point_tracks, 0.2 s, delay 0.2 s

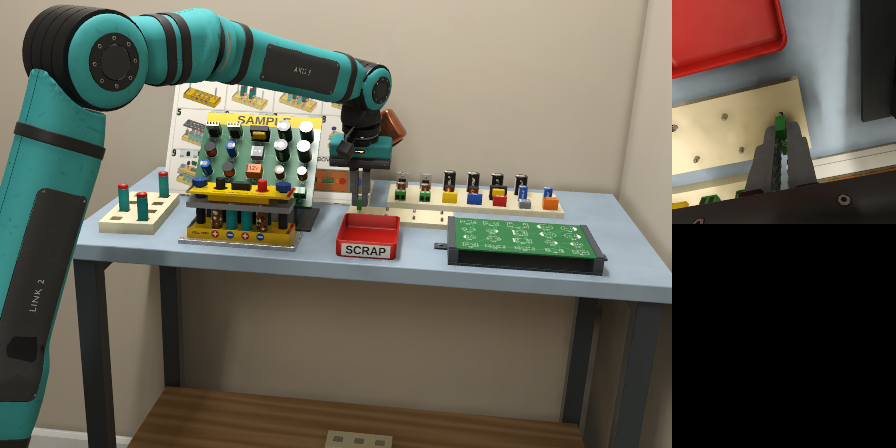R 46 -48 1488, 0 88 47, -99 -6 11, 8. Camera 1312, 3 -95 -32
0: (360.2, 138.6, 1.431)
1: (366.3, 198.1, 1.486)
2: (351.8, 197.3, 1.489)

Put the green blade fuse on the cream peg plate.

0: (359.7, 143.3, 1.433)
1: (363.9, 202.5, 1.489)
2: (353.3, 201.9, 1.491)
